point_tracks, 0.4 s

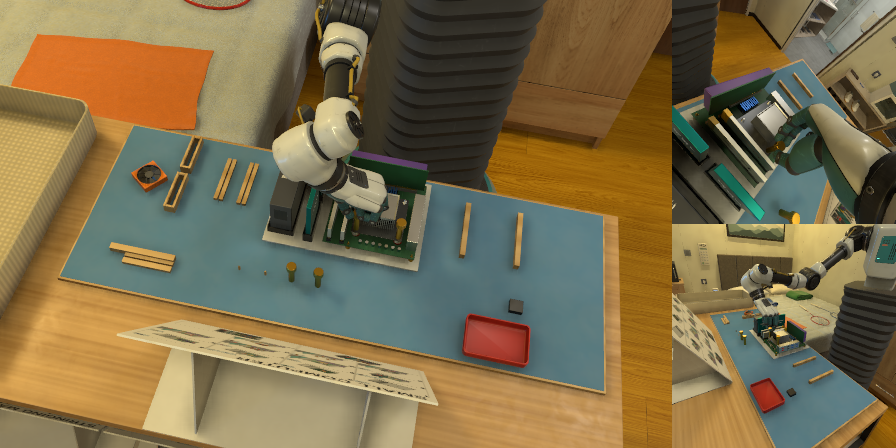R 39 -21 1236, -6 55 83, 99 -8 12, 11, tips 15 33 124, 24 59 125, 6 59 125, -10 40 65, -21 39 58. Base. Camera 1113, 5 -55 -83
0: (363.3, 169.2, 1.136)
1: (348.4, 211.9, 1.234)
2: (365.8, 210.5, 1.238)
3: (0.015, 0.033, 0.124)
4: (0.024, 0.059, 0.125)
5: (0.006, 0.059, 0.125)
6: (-0.010, 0.040, 0.065)
7: (-0.021, 0.039, 0.058)
base: (0.000, 0.000, 0.000)

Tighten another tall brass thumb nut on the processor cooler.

0: (362.1, 168.7, 1.136)
1: (351.8, 207.6, 1.239)
2: (361.2, 213.3, 1.234)
3: (0.017, 0.048, 0.119)
4: (0.022, 0.050, 0.123)
5: (0.006, 0.052, 0.122)
6: (-0.010, 0.040, 0.061)
7: (-0.021, 0.039, 0.055)
